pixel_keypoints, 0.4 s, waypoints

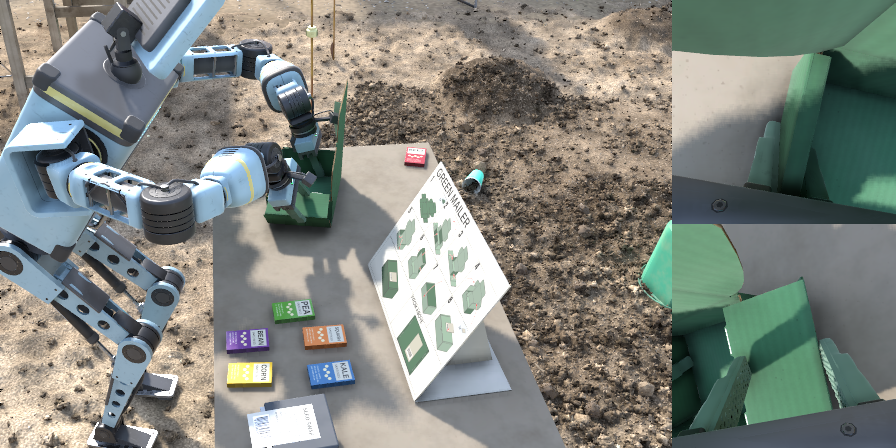R -79 -44 1903, 39 47 79, -11 88 -46, 61. L -42 -143 2151, 30 79 53, -11 58 -80, 9. Base. Camera 1948, 1 -81 -58

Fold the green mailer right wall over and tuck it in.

R448411529472443524467477520 L468370502483429504483424501
